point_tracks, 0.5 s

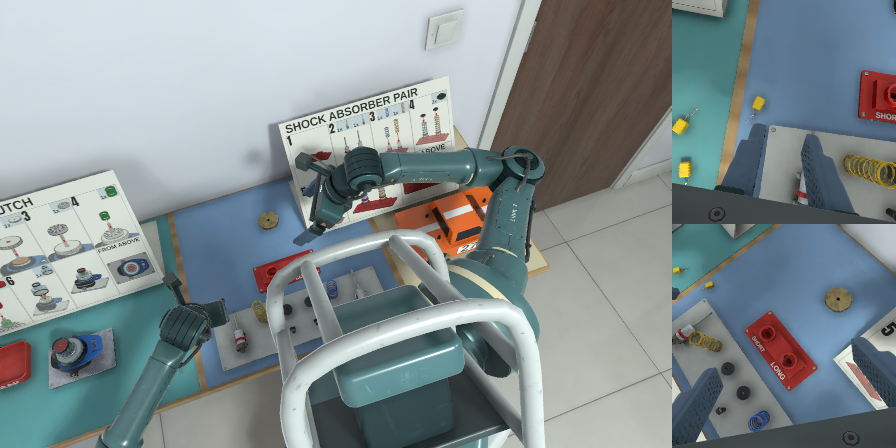R -65 -17 973, -54 38 75, 12 -85 52, 110. L -275 187 992, -9 6 99, 96 -25 10, 32. Base. Camera 1832, -5 -53 -85
0: (335.0, 189.7, 0.883)
1: (298.8, 242.0, 0.939)
2: (308.7, 189.4, 1.006)
10: (193.4, 319.2, 0.873)
11: (217.3, 307.9, 0.995)
12: (193.1, 314.6, 0.990)
base: (0.000, 0.000, 0.000)

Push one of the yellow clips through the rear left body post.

0: (335.2, 189.7, 0.883)
1: (299.0, 242.1, 0.939)
2: (308.7, 189.5, 1.007)
10: (193.4, 319.3, 0.873)
11: (217.3, 307.9, 0.995)
12: (193.0, 314.6, 0.989)
base: (-0.001, -0.002, 0.070)
